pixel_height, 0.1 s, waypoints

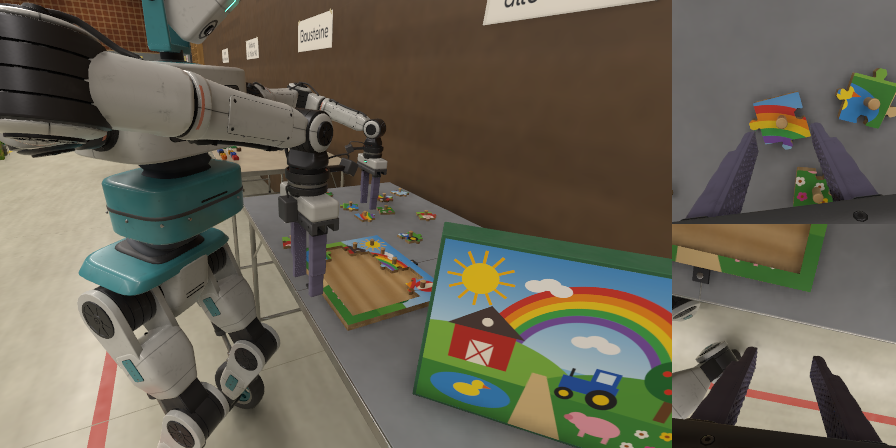R -38 330 504, 0 100 0, 49 0 -87, 58. L 132 400 1116, 0 100 0, -39 0 92, 58. Base. Camera 458, 2 40 92, 100 -4 0

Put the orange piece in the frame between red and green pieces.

R306278128501499500500 L364211025500500500467 B500500500
